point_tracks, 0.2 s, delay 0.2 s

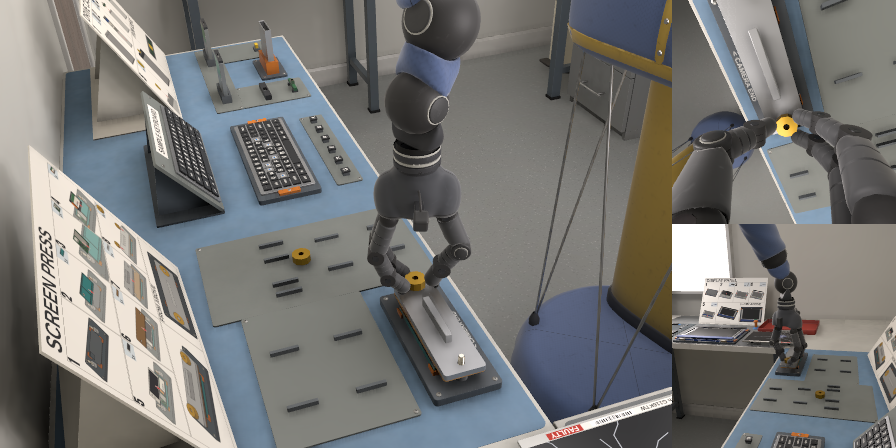R 114 70 1015, 7 82 57, -99 0 12, 19, tips 0 -21 175, 15 20 177, -15 21 177. Camera 703, -7 -82 -57
0: (416.2, 201.1, 0.946)
1: (430.6, 273.2, 1.012)
2: (402.6, 273.0, 1.017)
3: (0.000, -0.021, 0.175)
4: (0.015, 0.020, 0.177)
5: (-0.015, 0.021, 0.177)

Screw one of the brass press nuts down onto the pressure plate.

0: (415.6, 202.4, 0.944)
1: (421.2, 278.3, 1.005)
2: (410.4, 270.3, 1.021)
3: (0.000, -0.001, 0.167)
4: (0.015, 0.005, 0.172)
5: (-0.015, 0.005, 0.171)
